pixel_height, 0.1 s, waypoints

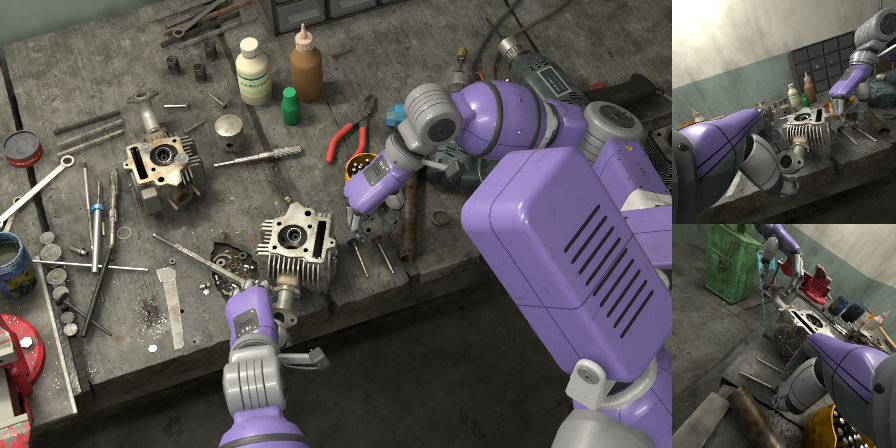R 3 1434 951, 3 100 -8, -93 0 -38, 13, tips 15 27 125, 15 66 126, 6 44 74, -10 40 66. L -141 1382 772, 18 90 40, 39 31 -87, 44, tips 15 -17 124, 21 -76 125, 4 -76 125, -12 -77 122. Camera 1464, -3 83 56, 100 4 0

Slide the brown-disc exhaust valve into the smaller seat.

R375234020t500500500i500501500m500500500r500500499 L275317082499499500492t500496500i500505500m500505500r500505500
